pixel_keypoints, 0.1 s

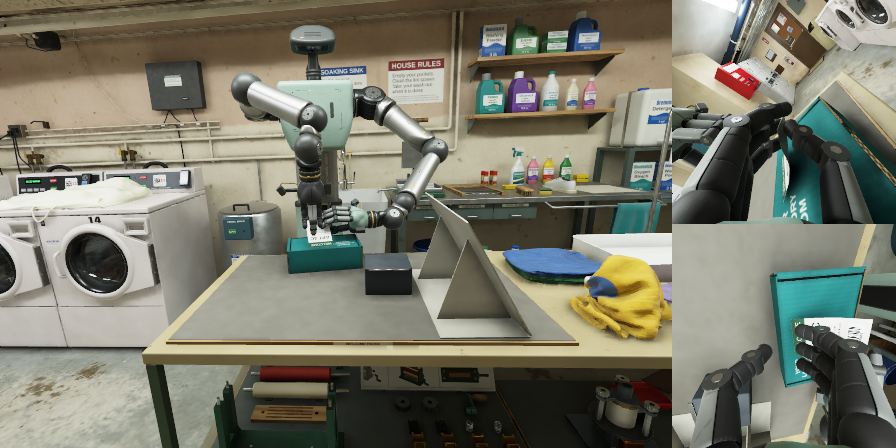R -69 7 994, 2 90 43, -11 -43 90, 27, tips 0 -23 145, 23 21 146, 0 22 147, -23 21 146. L -40 -6 1114, -99 5 -9, -3 70 71, 0, tips 0 8 144, 23 -1 145, 0 -7 147, -23 -2 146. Base. Camera 1222, -4 -97 -24

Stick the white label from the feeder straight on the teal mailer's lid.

R474445500477508496476496504t500500500i500500500m500500500r500500500 L522492498487498498487491499t500495498i500500500m500509496r500502499 B500500500
